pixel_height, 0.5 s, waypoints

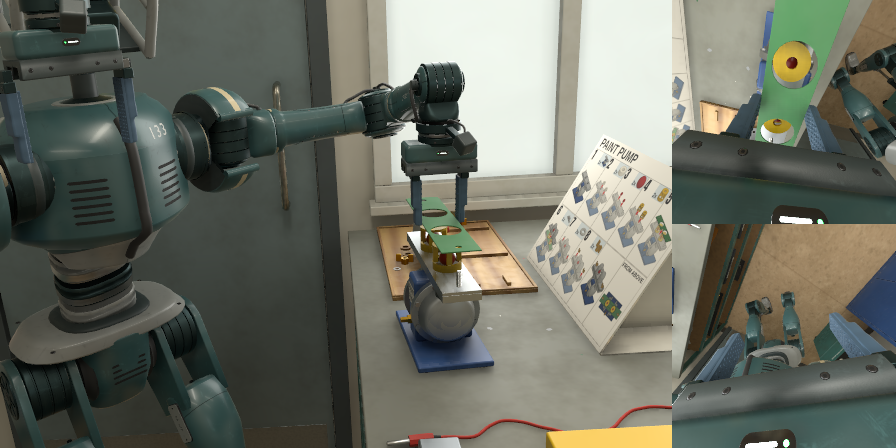R -293 133 748, 0 100 0, -71 0 -70, 110. L 145 337 1041, -1 100 1, -100 -1 -8, 57. Base. Camera 558, -2 31 95, 100 6 0

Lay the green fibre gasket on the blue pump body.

R078141424 L438221209500500500494 B500500500
